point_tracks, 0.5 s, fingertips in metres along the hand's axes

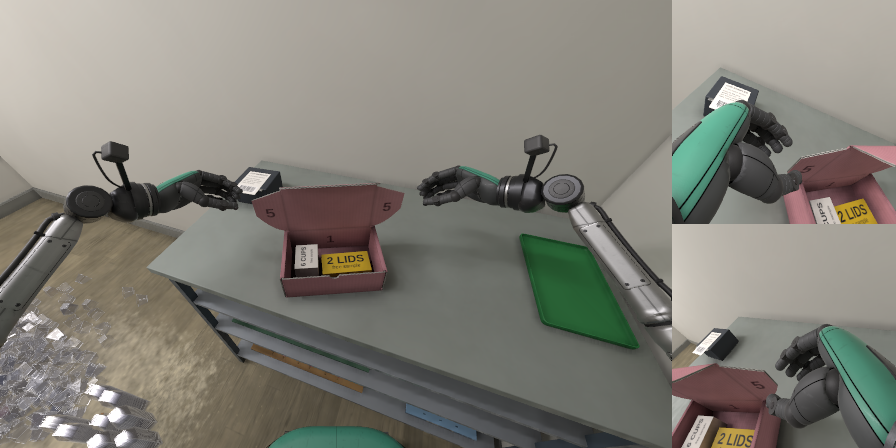R 200 -65 540, -86 33 37, 5 -69 72, 30, tips 15 24 124, 21 69 126, 4 69 125, -13 70 122, -27 72 109. L -221 -55 527, 86 28 42, 12 69 -71, 30, tips 15 -24 124, 21 -69 125, 4 -69 125, -13 -70 121, -27 -72 109. Base. Head 0 40. Camera 534, 0 -71 -70
0: (485.6, 171.0, 0.495)
1: (428.5, 200.6, 0.522)
2: (423.5, 186.9, 0.558)
3 thumb: (0.015, 0.024, 0.124)
4 index: (0.021, 0.069, 0.126)
5 middle: (0.004, 0.069, 0.125)
6 ring: (-0.013, 0.070, 0.122)
7 little: (-0.027, 0.072, 0.109)
10: (168.2, 176.9, 0.476)
11: (230.3, 204.5, 0.509)
12: (234.3, 190.3, 0.545)
13 thumb: (0.015, -0.024, 0.124)
14 index: (0.021, -0.069, 0.125)
15 middle: (0.004, -0.069, 0.125)
16 ring: (-0.013, -0.070, 0.121)
17 little: (-0.027, -0.072, 0.109)
base: (0.000, 0.000, 0.000)
head: (0.006, 0.704)

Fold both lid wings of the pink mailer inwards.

0: (479.2, 169.7, 0.499)
1: (421.8, 197.5, 0.531)
2: (418.4, 184.1, 0.566)
10: (174.8, 175.2, 0.482)
11: (236.7, 201.0, 0.518)
12: (239.2, 187.2, 0.554)
14 index: (0.022, -0.070, 0.126)
head: (0.009, 0.704)
